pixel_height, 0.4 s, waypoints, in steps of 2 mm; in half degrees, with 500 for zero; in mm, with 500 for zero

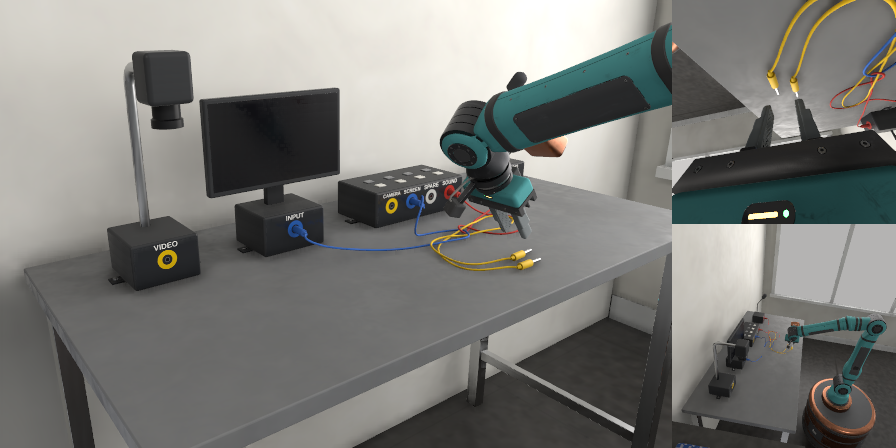R 316 354 1014, 47 81 36, -61 0 79, 31. Camera 1235, 0 32 95, 100 1 0

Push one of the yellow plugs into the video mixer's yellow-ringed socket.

R525231437499503500500
